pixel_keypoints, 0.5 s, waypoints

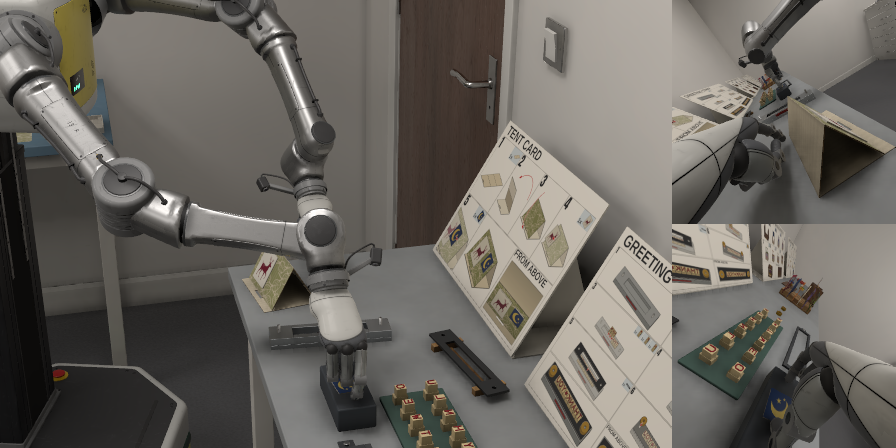R 22 245 1676, 2 92 40, 22 39 -90, 34, tips 14 16 125, 16 86 126, 7 47 81, -11 43 71. L -42 94 2098, 1 98 21, -33 -19 92, 0, tips 27 -85 103, 31 -119 131, 5 -44 70, -11 -41 63. Base. Camera 969, -1 -91 -42

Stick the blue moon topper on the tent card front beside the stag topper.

R513632498509718502519754493t497486505i500506506m500500500r500500500 L476480500t500501500i500500500m500500500r500500500 B500500500
